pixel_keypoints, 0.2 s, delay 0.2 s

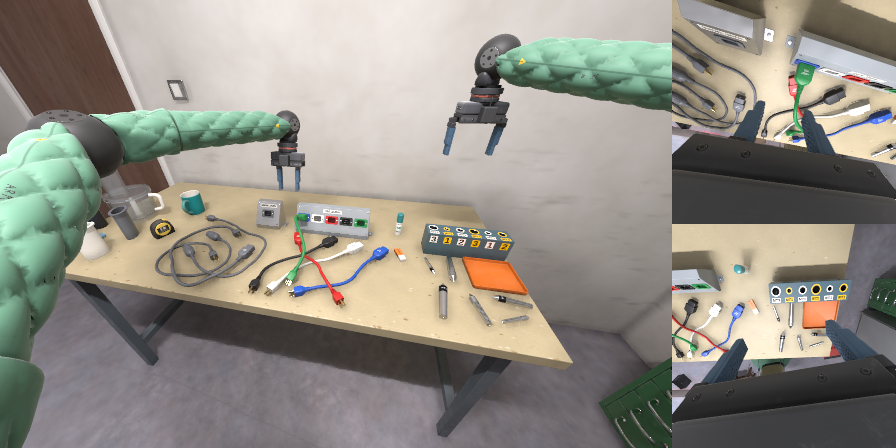R 372 -207 631, 0 84 55, 100 1 -1, 110. L -173 -140 829, -4 93 36, 99 9 -13, 52. Camera 545, 0 -84 -55

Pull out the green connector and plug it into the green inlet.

R645317500607389500653389500 L463417559473464550455462551
